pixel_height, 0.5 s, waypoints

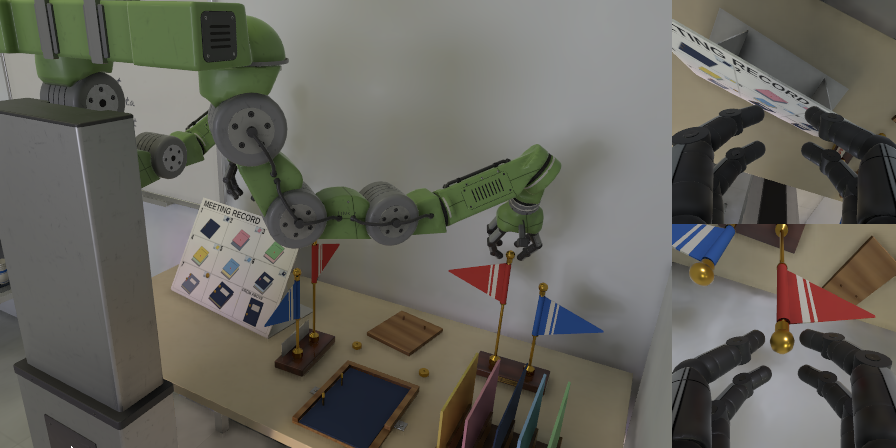R 401 494 1131, 7 87 49, -99 0 14, 29, tips 19 -24 147, 18 22 146, -18 21 147, -18 -20 147. L -240 481 1454, 0 100 0, 99 0 -17, 34, tips 18 25 147, 18 -25 146, -18 -25 146, -18 25 146. Base. Camera 815, 1 36 93, 100 -2 0

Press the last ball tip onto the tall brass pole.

R509242336500500500499t500502500i500501500m500501500r500498500 L246193334500500500501i500500501m500500501r500501501 B500500500
